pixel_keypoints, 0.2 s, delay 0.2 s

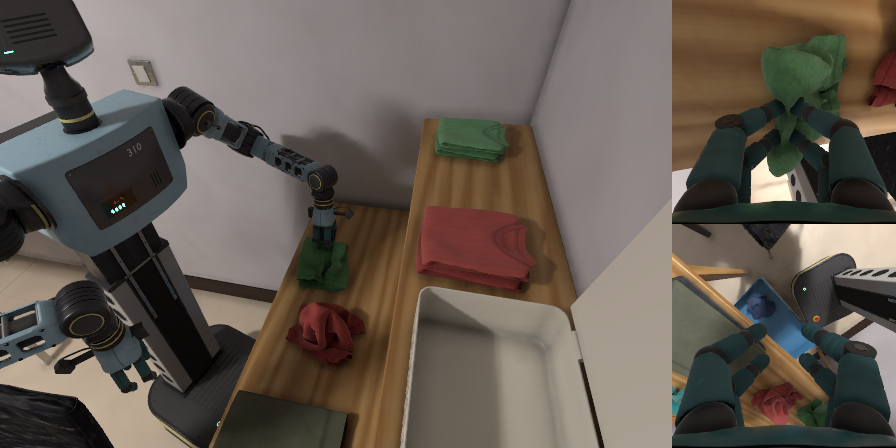R -389 288 743, 2 70 71, -56 -58 59, 33, tips 18 -24 131, 19 25 131, -19 24 131, -19 -24 131. L -33 63 1181, 3 88 48, -26 47 -84, 1, tips 19 11 130, 19 -5 130, -19 -8 131, -19 11 131. Base. Camera 921, -5 -74 -67

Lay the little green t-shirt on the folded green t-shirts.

R277672500307730502300702498i500500500m500500500r500500500 L485465468488520469489518463t500475485i500536472m500538472r500462473 B500500500
